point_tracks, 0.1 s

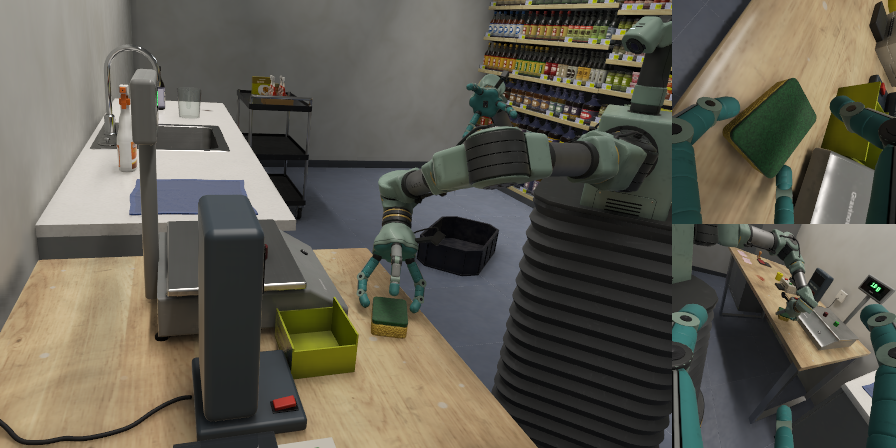R 409 -309 1486, -31 48 -82, -95 -12 29, 142, tips 0 -82 147, 71 41 147, -71 41 147. L 104 141 1008, -11 89 -44, 0 -44 -90, 91, tips 0 55 147, 46 -26 147, -46 -27 146. Camera 513, 8 -94 -34
0: (485.5, 99.5, 1.585)
1: (512.4, 113.6, 1.463)
2: (452.5, 110.2, 1.510)
3: (0.000, -0.082, 0.147)
4: (0.071, 0.041, 0.147)
5: (-0.071, 0.041, 0.147)
10: (394.5, 240.1, 1.061)
11: (393.3, 287.7, 0.958)
12: (387.7, 306.5, 1.057)
13: (0.000, 0.055, 0.147)
14: (0.046, -0.026, 0.147)
15: (-0.046, -0.027, 0.146)

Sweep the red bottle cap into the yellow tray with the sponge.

0: (485.5, 99.5, 1.585)
1: (512.5, 113.6, 1.463)
2: (452.5, 110.2, 1.510)
10: (394.6, 241.8, 1.062)
11: (392.9, 290.7, 0.964)
12: (387.9, 307.3, 1.054)
13: (0.000, 0.052, 0.147)
14: (0.041, -0.024, 0.147)
15: (-0.041, -0.024, 0.146)
